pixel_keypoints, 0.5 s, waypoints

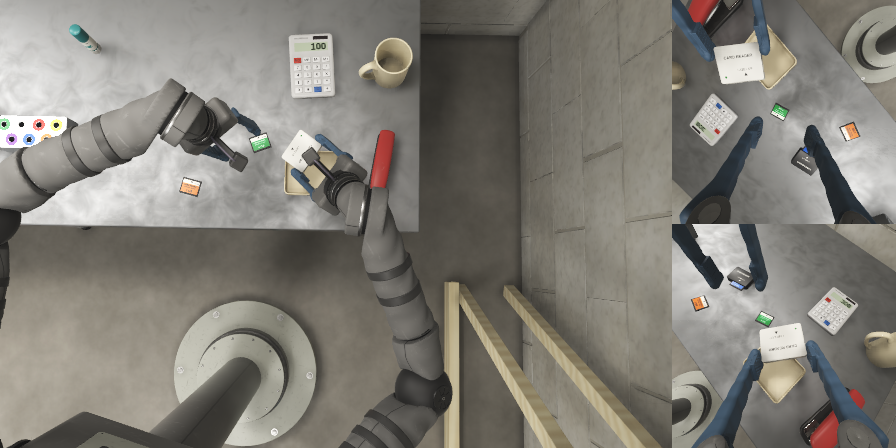R -49 -131 993, -40 -45 80, 59 -79 -15, 68. L -196 -166 976, 18 0 98, -79 60 15, 66. Camera 1102, 0 -8 -100

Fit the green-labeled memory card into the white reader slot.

R525475485488463487510413485 L416366601405383583438367598
